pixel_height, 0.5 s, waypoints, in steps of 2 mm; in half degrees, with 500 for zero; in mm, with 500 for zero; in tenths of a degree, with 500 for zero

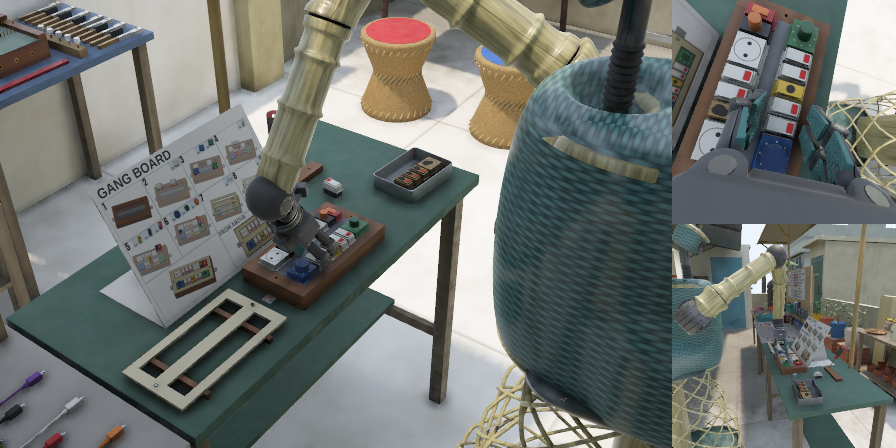R -61 1029 1335, 31 85 43, 81 0 -59, 56. Base. Camera 1905, -1 59 81, 100 2 0

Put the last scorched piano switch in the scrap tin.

R294227454500500500500 B500500500
